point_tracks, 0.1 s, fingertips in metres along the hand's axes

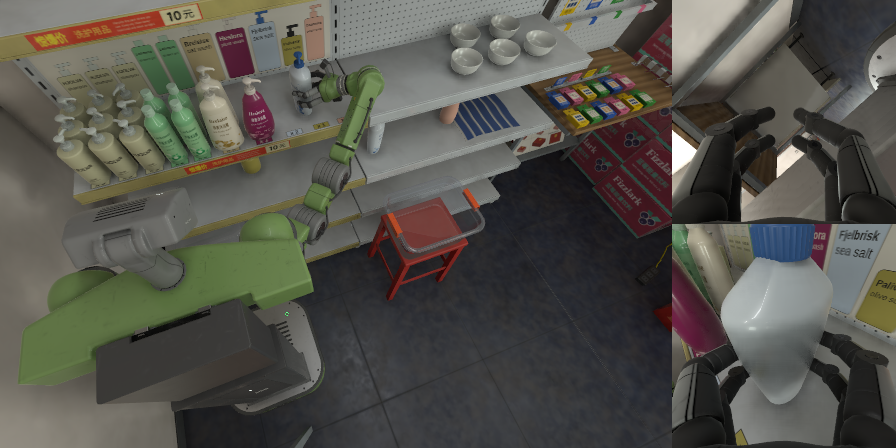R -115 -457 1082, -87 -10 49, 34 -83 44, 63, tips 18 -37 146, 18 43 146, -18 37 146, -18 -38 146. L -511 642 1257, 21 93 -29, 65 9 76, 20, tips 18 18 146, 18 -18 147, -18 -18 147, -18 18 147. Base. Camera 1863, 0 -47 -88
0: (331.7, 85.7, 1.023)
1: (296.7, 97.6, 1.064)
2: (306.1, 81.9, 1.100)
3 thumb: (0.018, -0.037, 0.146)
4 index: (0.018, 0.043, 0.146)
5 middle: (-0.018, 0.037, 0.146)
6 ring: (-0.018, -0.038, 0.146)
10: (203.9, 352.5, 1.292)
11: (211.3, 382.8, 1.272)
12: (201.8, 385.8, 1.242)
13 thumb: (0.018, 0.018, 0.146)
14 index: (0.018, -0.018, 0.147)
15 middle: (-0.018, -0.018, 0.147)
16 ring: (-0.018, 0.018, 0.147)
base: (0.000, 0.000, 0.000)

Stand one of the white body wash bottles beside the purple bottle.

0: (331.8, 85.9, 1.023)
1: (297.6, 96.4, 1.066)
2: (305.4, 83.4, 1.097)
3 thumb: (0.018, -0.010, 0.139)
4 index: (0.018, -0.001, 0.132)
5 middle: (-0.018, -0.007, 0.128)
6 ring: (-0.018, 0.003, 0.133)
10: (203.9, 352.6, 1.292)
11: (211.3, 382.8, 1.272)
12: (201.9, 385.8, 1.242)
14 index: (0.018, -0.017, 0.146)
16 ring: (-0.018, 0.018, 0.146)
